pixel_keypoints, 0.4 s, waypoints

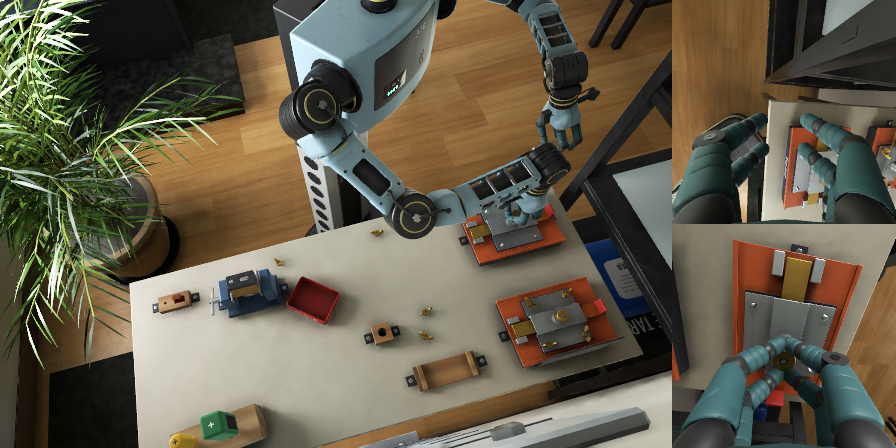R 448 -26 1140, 7 44 90, -41 -80 43, 0, tips 19 -4 130, 19 5 131, -19 4 131, -19 -5 131. L 554 -204 1153, 28 57 77, 30 71 -63, 33, tips 19 25 131, 19 -24 131, -19 -24 131, -19 24 131. Base. Camera 1138, -7 -43 -90

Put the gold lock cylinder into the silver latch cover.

R693450510t500525484i500465472m500466473r500534473 L723323500726388498711367502t500500500i500500500m500500500r500500500
